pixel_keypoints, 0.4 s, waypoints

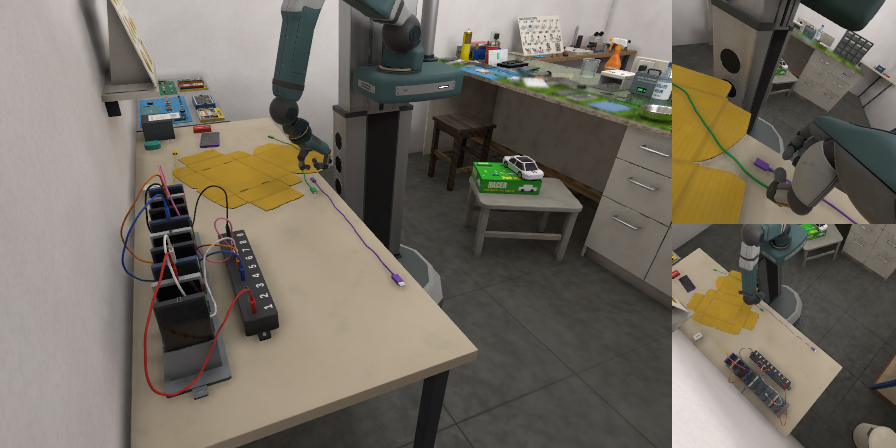R -70 -161 1262, -18 74 65, 94 -7 34, 7, tips 18 31 107, 18 63 108, 6 43 74. Base. Camera 556, 0 -86 -51

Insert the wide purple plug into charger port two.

R485362457466405468477410467t500500500i500499500m500500500 B500500500
